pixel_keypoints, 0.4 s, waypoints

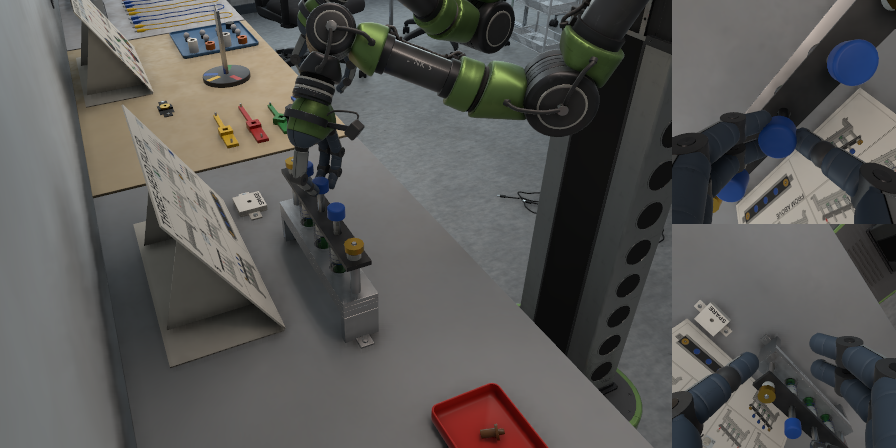R -17 -264 1146, 4 80 60, 98 9 -20, 39, tips 0 -28 145, 12 28 146, -12 28 147. L -28 -64 1002, 8 79 61, -53 55 -64, 15, tips 0 14 143, 12 -18 146, -12 -17 146. Base. Camera 1549, -5 -80 -59

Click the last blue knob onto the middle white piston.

R486190500475286500503288501t500500500i500501500m500500500 L474346503479449507485439498t500470482i500528486m500527488 B500500500
